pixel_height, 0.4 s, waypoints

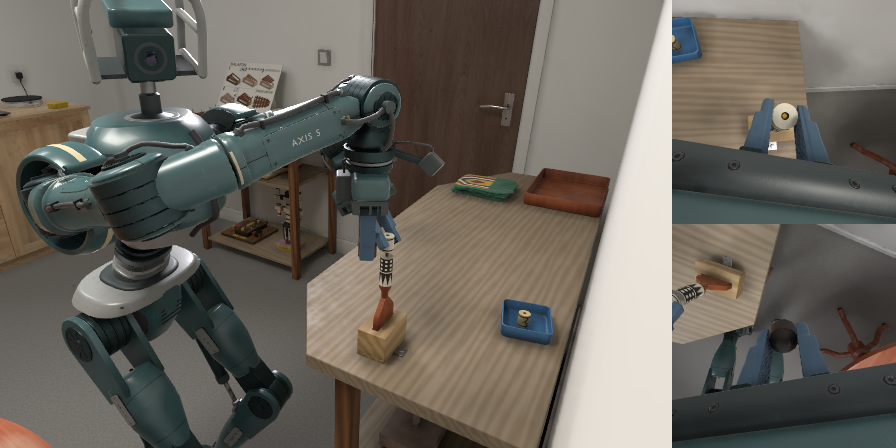R 46 305 609, 0 100 1, -1 1 -100, 26. L 97 368 763, 44 76 -47, -74 1 -68, 23. Base. Camera 608, 0 40 91, 100 -1 0

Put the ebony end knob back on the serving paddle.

R364246303500500500490 L387246226500501501490 B500500500
